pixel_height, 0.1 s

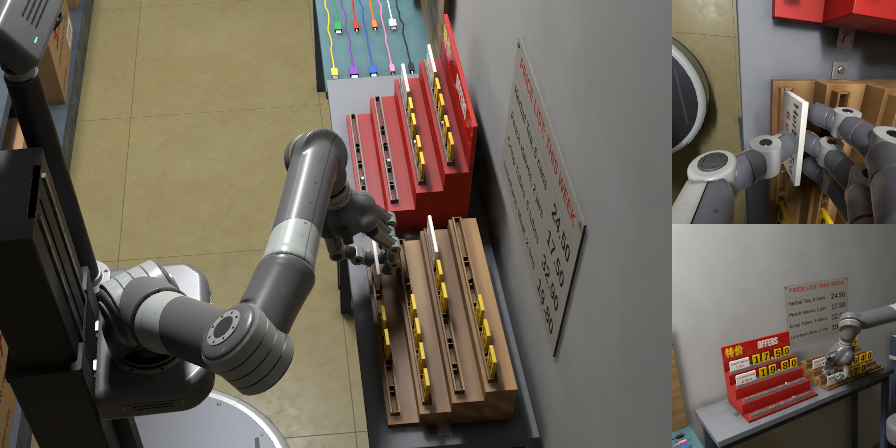R 29 1390 1201, 31 95 3, 95 -31 8, 1, tips 0 0 170, 30 31 178, 0 24 180, -30 31 178. Camera 1448, -2 73 68, 100 2 0

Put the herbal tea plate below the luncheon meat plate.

R367253069500500500499t500501500i500500500m500496499r500500500
